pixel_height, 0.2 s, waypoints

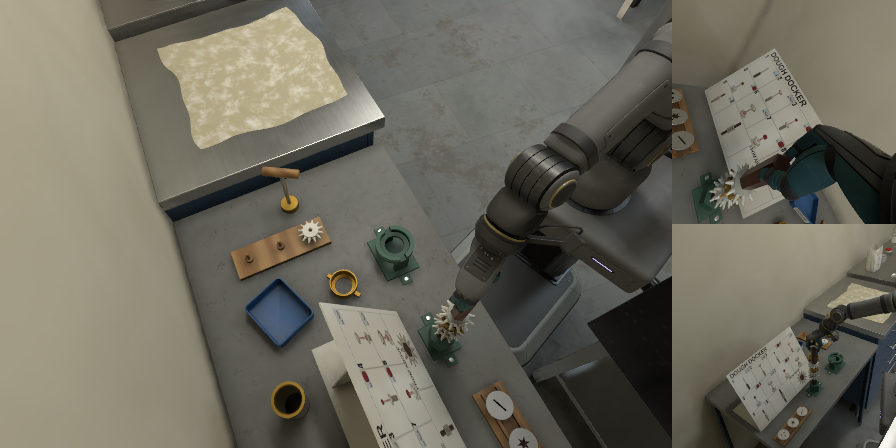R 162 626 202, 0 100 2, -66 1 -75, 6, tips 25 26 103, 13 53 105, 5 38 53. Camera 888, -5 88 47, 100 5 0

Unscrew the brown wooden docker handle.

R465297263499445500494t491538477i509459472
